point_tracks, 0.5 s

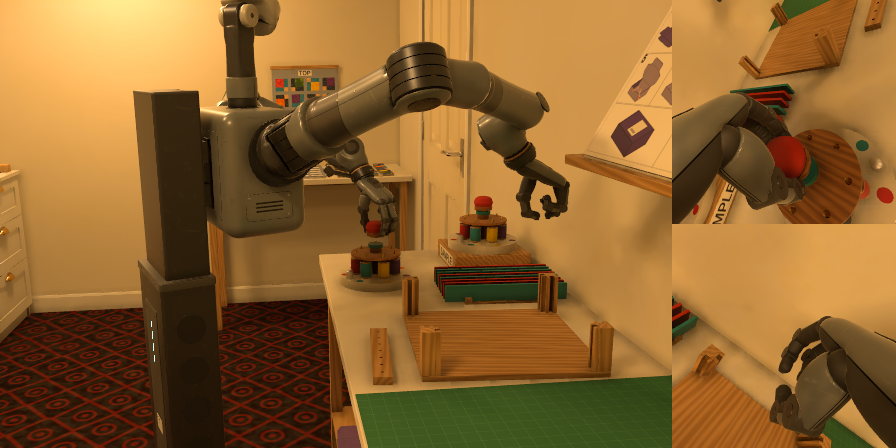R 425 -8 1435, 2 98 22, 99 -4 10, 5, tips 17 31 108, 25 61 109, 6 44 75, -13 41 66. L 105 13 1837, 2 97 22, -72 -14 68, 42, tips 17 -16 123, 26 -75 124, 6 -74 124, -13 -42 57. Base. Camera 560, -2 -98 -22
0: (545.0, 160.7, 1.409)
1: (536.5, 219.2, 1.434)
2: (548.1, 218.7, 1.436)
3: (0.017, 0.031, 0.108)
4: (0.025, 0.061, 0.109)
5: (0.006, 0.044, 0.075)
6: (-0.013, 0.041, 0.066)
10: (375.0, 182.9, 1.810)
11: (366.2, 226.3, 1.858)
12: (384.3, 229.9, 1.816)
13: (0.017, -0.016, 0.123)
14: (0.026, -0.075, 0.124)
15: (0.006, -0.074, 0.124)
16: (-0.013, -0.042, 0.057)
base: (0.000, 0.000, 0.000)

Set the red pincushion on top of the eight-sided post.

0: (544.9, 160.6, 1.409)
1: (536.4, 219.1, 1.433)
2: (548.2, 218.6, 1.436)
10: (375.1, 184.8, 1.812)
11: (368.1, 228.6, 1.854)
12: (381.9, 231.3, 1.822)
13: (0.018, -0.034, 0.120)
14: (0.025, -0.064, 0.122)
15: (0.006, -0.065, 0.122)
16: (-0.013, -0.041, 0.058)
